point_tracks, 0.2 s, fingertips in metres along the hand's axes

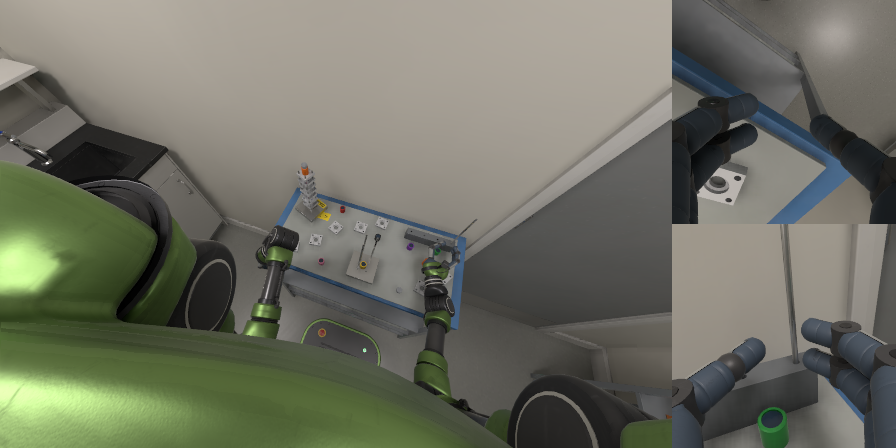R 436 92 871, 62 -68 38, 78 54 -31, 24, tips 0 -22 145, 12 20 146, -12 20 146. L -231 168 883, 0 49 87, -99 15 -8, 35, tips 0 27 145, 12 -25 147, -12 -25 147. Base. Camera 910, 0 -49 -87
0: (433.2, 270.2, 0.825)
1: (442.0, 243.4, 0.877)
2: (452.7, 249.9, 0.864)
3 thumb: (0.000, -0.022, 0.145)
4 index: (0.012, 0.020, 0.146)
5 middle: (-0.012, 0.020, 0.146)
10: (268.3, 254.4, 0.778)
11: (269.2, 266.8, 0.881)
12: (283.3, 264.5, 0.885)
13 thumb: (0.000, 0.027, 0.145)
14 index: (0.012, -0.025, 0.147)
15 middle: (-0.012, -0.025, 0.147)
base: (0.000, 0.000, 0.000)

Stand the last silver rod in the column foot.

0: (433.6, 269.8, 0.832)
1: (443.1, 243.7, 0.884)
2: (453.7, 250.5, 0.870)
10: (268.3, 254.4, 0.778)
11: (269.2, 266.8, 0.881)
12: (283.3, 264.6, 0.885)
